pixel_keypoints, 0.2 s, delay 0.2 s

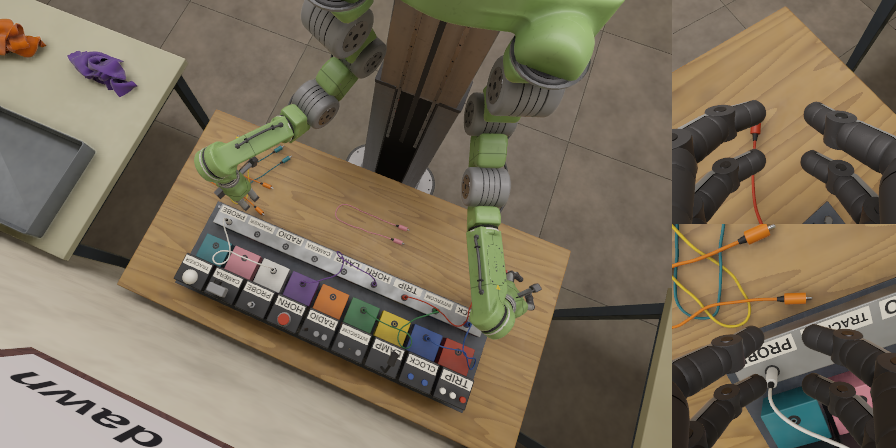R -273 -82 1133, 1 24 97, 73 66 -17, 23, tips 18 -20 147, 18 20 147, -18 20 146, -18 -20 147. L 499 179 1063, 60 -12 79, 46 86 -22, 23, tips 18 20 146, 18 -20 147, -18 -20 146, -18 20 147. Base. Camera 1237, 0 -25 -97

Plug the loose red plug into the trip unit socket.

R397427498403443498414457497t500500500i500500500m500500500r500500500 L671605498687601497676576499t500500500i500500500m500500500r500500500 B497500500
